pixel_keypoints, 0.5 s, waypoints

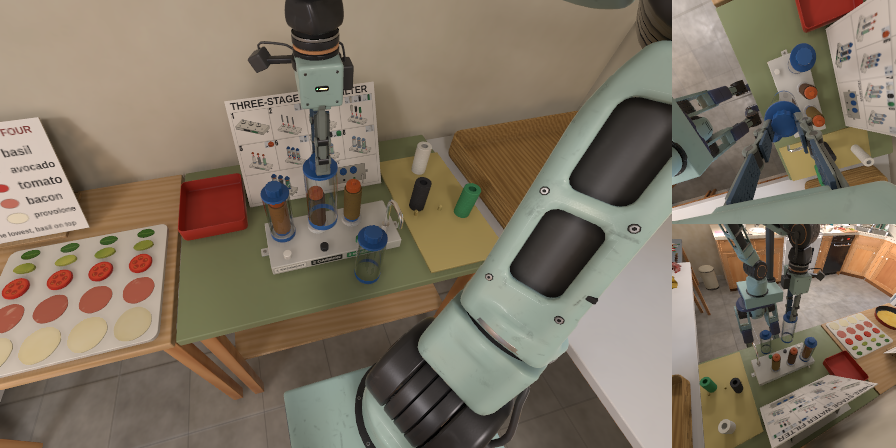R -28 -125 569, 0 62 78, -18 -77 61, 36. Base. Head -15 52. Camera 714, 0 -62 -78

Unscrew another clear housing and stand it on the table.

R490411576482490579501474548 E500500
